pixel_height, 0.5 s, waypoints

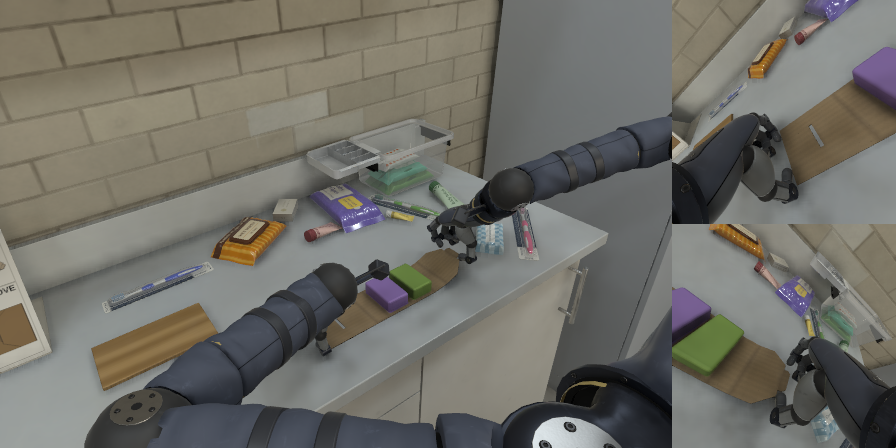R 205 575 793, -1 100 3, -56 -3 83, 28, tips 15 17 107, 16 76 107, 6 43 74, -10 40 66, -21 39 60. L -81 603 598, -1 100 2, 56 2 -83, 27, tips 15 -17 106, 16 -76 107, 6 -43 74, -10 -40 66, -22 -39 60. Base. Camera 600, -3 52 85, 100 6 0

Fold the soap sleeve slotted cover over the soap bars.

R445246049502484502501t506500500i500499500m500500500r500500500l500500500 L311338000500500500501t505501500i500500500m500500500r500500500l500500500 B500500500
